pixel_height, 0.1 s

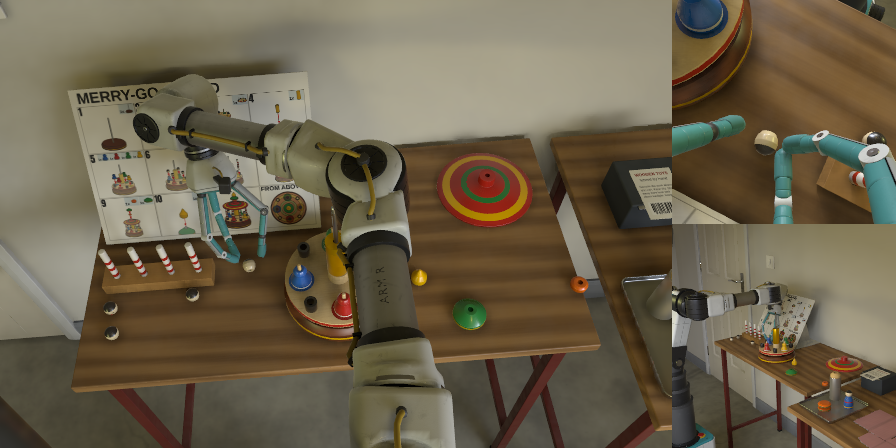R -222 932 601, 15 90 -42, -99 14 -6, 24, tips 0 -45 200, 6 2 199, -5 2 199. Base. Camera 979, -4 81 58, 100 4 0

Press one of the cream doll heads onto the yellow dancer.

R236255044500499500497t500500500i498499499m502499499 B500500500
